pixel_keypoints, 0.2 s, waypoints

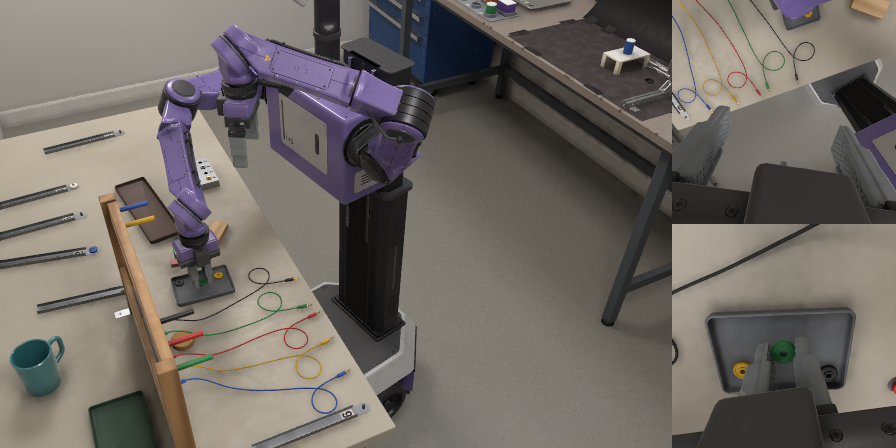R -319 131 1609, 0 78 63, -87 31 -39, 21. L -181 -155 1370, 0 77 64, 11 -63 77, 94. Base. Camera 1169, 0 -77 -64

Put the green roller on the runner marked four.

R342467528356523524342527529 L405305500416362500404408500 B500500500
